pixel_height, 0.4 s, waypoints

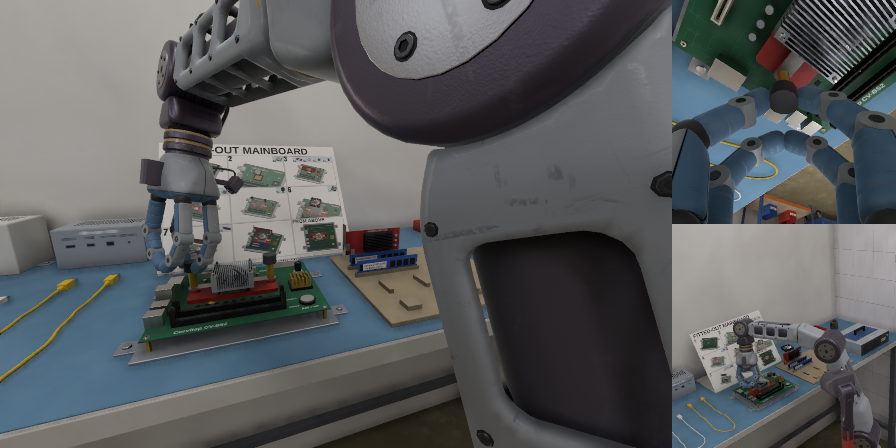R -222 133 351, -11 98 -18, 85 0 -53, 16, tips 18 -16 146, 18 16 146, -18 6 142, -18 -6 142. Base. Head -19 12. Camera 214, 0 21 98, 100 0 0

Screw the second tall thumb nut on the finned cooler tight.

R179260083500473499503t500498500i500501500m500502500r500498500 B500500500 E500500
